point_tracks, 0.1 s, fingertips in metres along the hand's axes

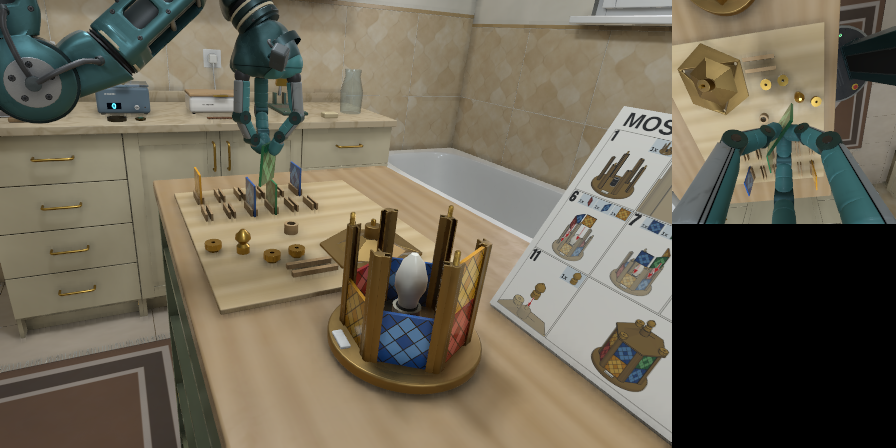R -101 -116 640, -6 93 37, -98 -13 17, 1, tips 0 -12 153, 6 4 152, -6 4 151. Base. Camera 324, 7 -92 -39
0: (265.0, 53.3, 0.596)
1: (271.7, 143.3, 0.639)
2: (258.0, 141.8, 0.642)
3 thumb: (0.000, -0.012, 0.153)
4 index: (0.006, 0.004, 0.152)
5 middle: (-0.006, 0.004, 0.151)
base: (0.000, 0.000, 0.000)

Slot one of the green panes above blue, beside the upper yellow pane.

0: (289.7, 43.4, 0.543)
1: (294.8, 142.9, 0.580)
2: (282.1, 141.0, 0.589)
3 thumb: (0.000, 0.005, 0.145)
4 index: (-0.008, -0.005, 0.141)
5 middle: (0.007, -0.005, 0.142)
